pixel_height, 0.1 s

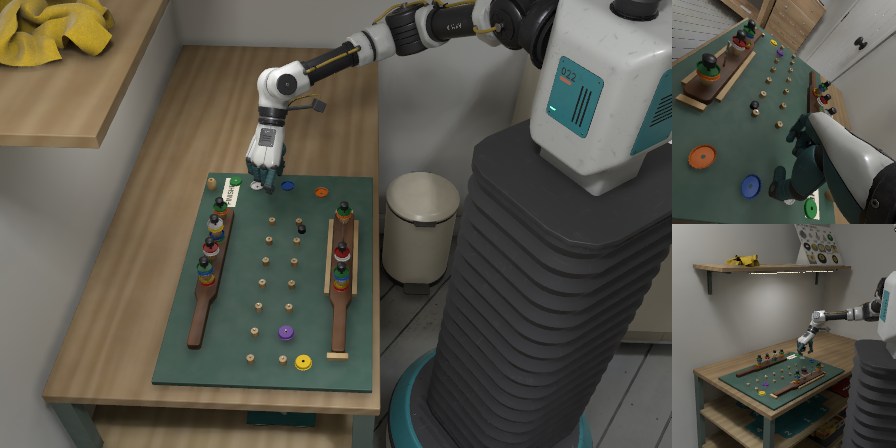R -135 987 1106, 1 100 0, -22 0 -97, 25, tips 16 19 106, 17 74 107, 6 44 74, -10 41 66, -21 39 60. Base. Camera 1048, 0 71 70, 100 0 0

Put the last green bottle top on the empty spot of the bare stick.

R260181050501521501499t499500500i500500500m500500500r500500500l500500500
